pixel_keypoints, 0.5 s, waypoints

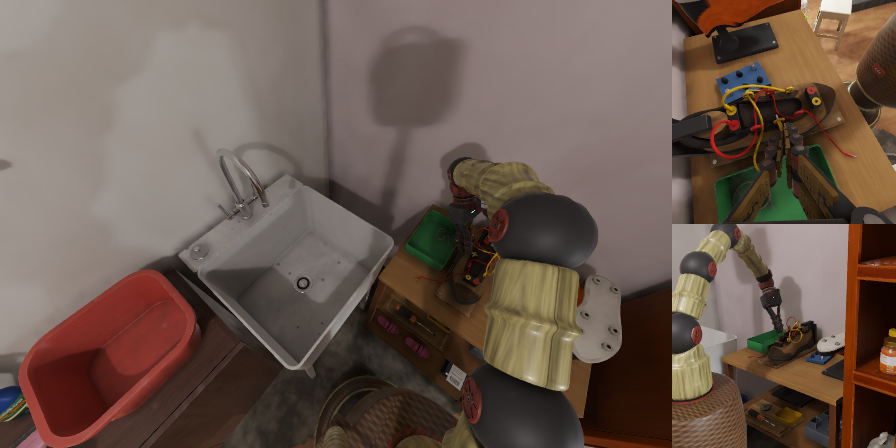R 447 79 827, 28 83 47, -82 47 -33, 1. Base. Head 39 54. Camera 841, 0 -58 -81

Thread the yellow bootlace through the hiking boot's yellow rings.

R618488532629533501627534505 B500500500 E500500
